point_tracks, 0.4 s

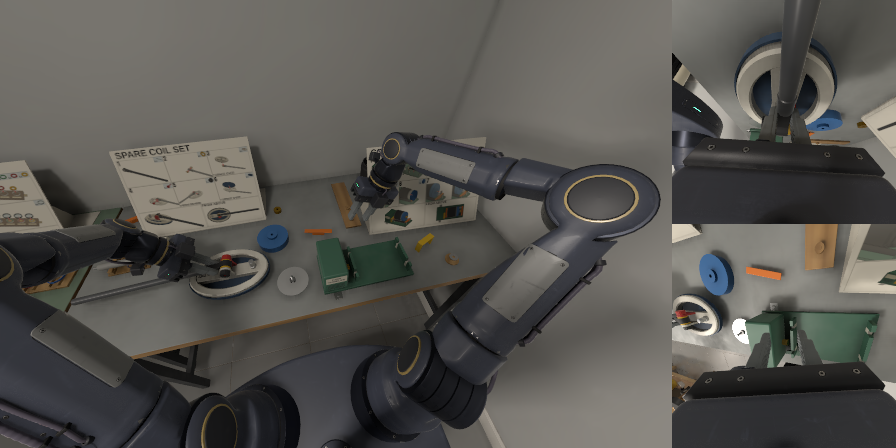R 66 -24 649, -36 64 68, 90 5 42, 38. L -353 126 644, 56 42 71, -22 -75 62, 17. Base. Camera 649, 0 -65 -76
0: (378.1, 183.1, 0.567)
1: (349.1, 213.9, 0.637)
2: (366.4, 215.2, 0.661)
10: (166.1, 253.1, 0.558)
11: (212.8, 261.2, 0.655)
12: (211.3, 272.4, 0.632)
base: (0.000, 0.000, 0.000)

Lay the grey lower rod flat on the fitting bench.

0: (378.2, 183.1, 0.567)
1: (349.2, 213.9, 0.637)
2: (366.5, 215.3, 0.661)
10: (171.6, 260.6, 0.580)
11: (215.6, 270.1, 0.671)
12: (214.9, 276.0, 0.658)
